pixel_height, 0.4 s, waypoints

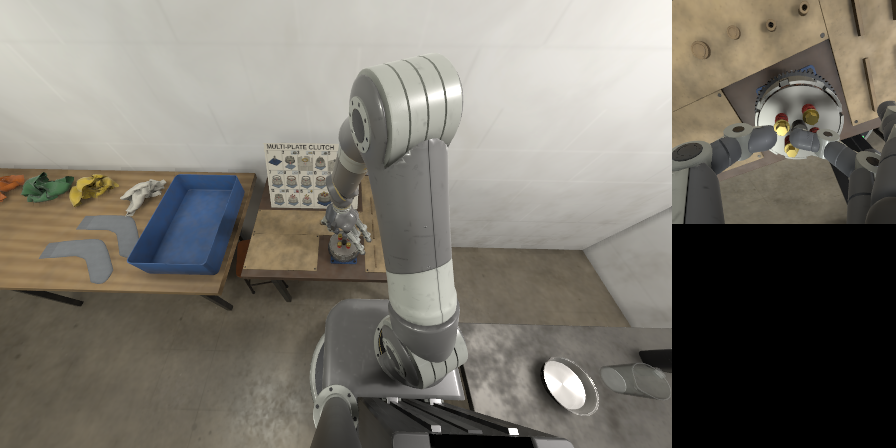R 20 758 446, 0 100 0, 88 0 -47, 12, tips 0 -19 158, 30 106 171, 0 16 160, -30 106 170. Camera 874, 0 84 55, 100 0 0

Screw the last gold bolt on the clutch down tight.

R340233116500397501501t500500500i500518486m500501500r500518487
